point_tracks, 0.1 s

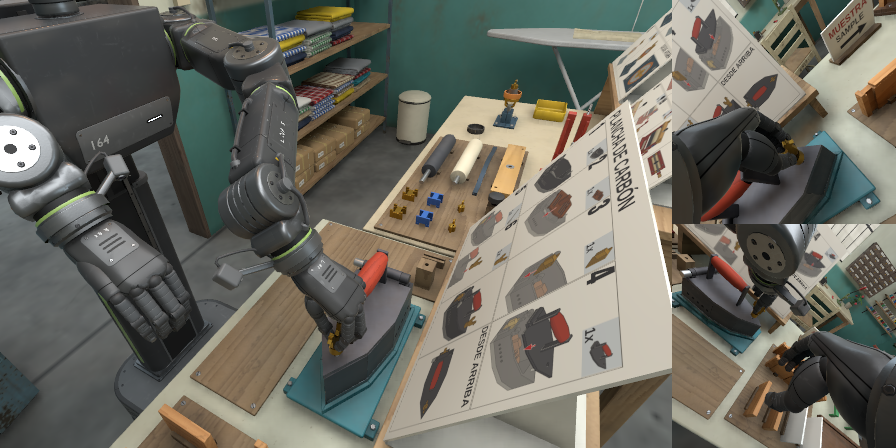R -200 97 423, 3 79 61, 88 27 -39, 39, tips 13 13 104, 18 65 106, 4 65 106, -11 65 102, -23 67 92. L 0 146 475, 5 78 62, -87 -27 41, 1, tips 13 -32 104, 20 -47 105, 5 -46 106, -9 -36 48, -18 -35 43. Base. Camera 533, -4 -79 -61
0: (121.0, 224.4, 0.350)
1: (143.5, 298.1, 0.435)
2: (179.4, 316.5, 0.412)
3: (0.013, 0.013, 0.104)
4: (0.018, 0.065, 0.106)
5: (0.004, 0.065, 0.106)
6: (-0.011, 0.065, 0.102)
7: (-0.023, 0.067, 0.092)
10: (330.0, 270.8, 0.401)
11: (328.1, 333.0, 0.479)
12: (342.5, 339.5, 0.471)
13: (0.013, -0.032, 0.104)
14: (0.020, -0.047, 0.105)
15: (0.005, -0.046, 0.106)
16: (-0.009, -0.036, 0.048)
17: (-0.018, -0.035, 0.043)
base: (0.000, 0.000, 0.000)

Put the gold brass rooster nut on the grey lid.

0: (120.7, 224.2, 0.350)
1: (143.3, 297.9, 0.435)
2: (179.2, 316.4, 0.412)
10: (329.9, 275.7, 0.406)
11: (328.6, 336.6, 0.484)
12: (342.0, 342.8, 0.476)
13: (0.014, -0.047, 0.099)
14: (0.018, -0.041, 0.103)
15: (0.004, -0.038, 0.102)
16: (-0.009, -0.036, 0.047)
